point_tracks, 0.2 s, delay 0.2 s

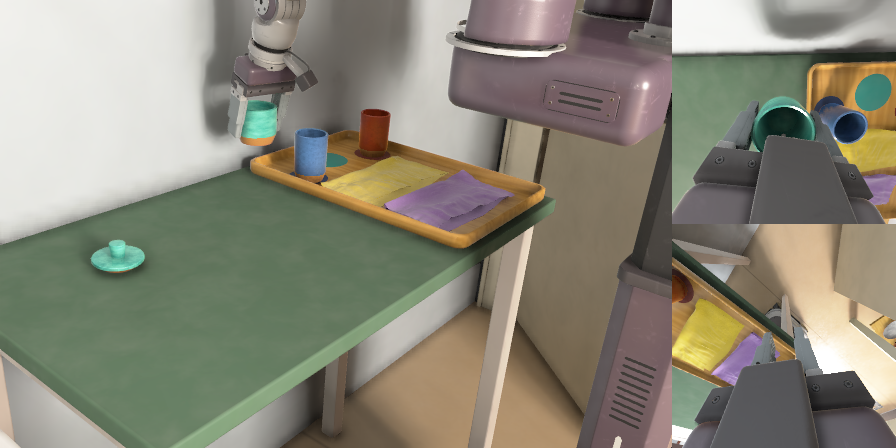R 341 -271 1392, -6 91 42, 97 -5 25, 30. L -139 -170 1214, -24 77 60, 77 -22 59, 69. Base. Camera 480, 6 -91 -41
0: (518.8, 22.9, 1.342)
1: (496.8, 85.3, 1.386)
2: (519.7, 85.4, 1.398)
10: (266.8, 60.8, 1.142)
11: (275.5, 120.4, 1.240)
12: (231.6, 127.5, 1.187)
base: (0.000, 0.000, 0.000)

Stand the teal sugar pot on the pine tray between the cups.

0: (518.7, 22.9, 1.342)
1: (496.7, 85.3, 1.386)
2: (519.6, 85.4, 1.399)
10: (299.8, 41.0, 1.204)
11: (308.6, 100.3, 1.297)
12: (268.7, 103.7, 1.260)
